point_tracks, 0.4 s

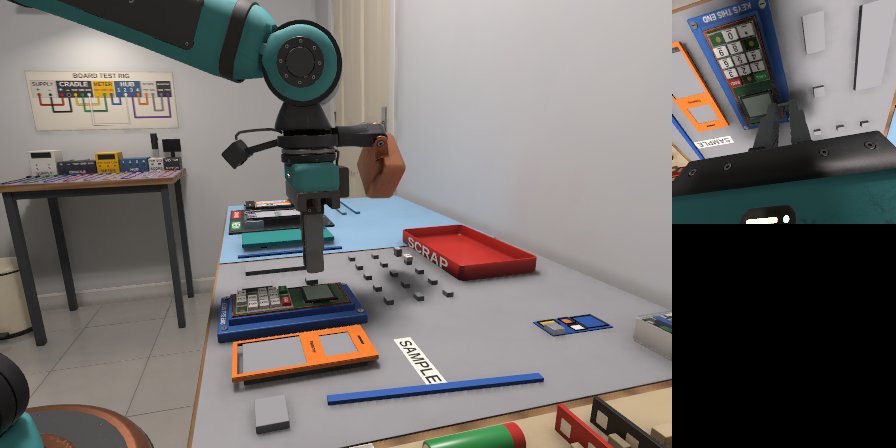R -28 44 490, 3 97 24, -23 -23 95, 14. Camera 211, -2 -97 -24
0: (307.8, 161.1, 0.461)
1: (314.7, 262.6, 0.473)
2: (309.8, 254.0, 0.506)

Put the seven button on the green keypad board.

0: (242.5, 168.1, 0.427)
1: (251.2, 277.0, 0.440)
2: (250.4, 267.3, 0.471)
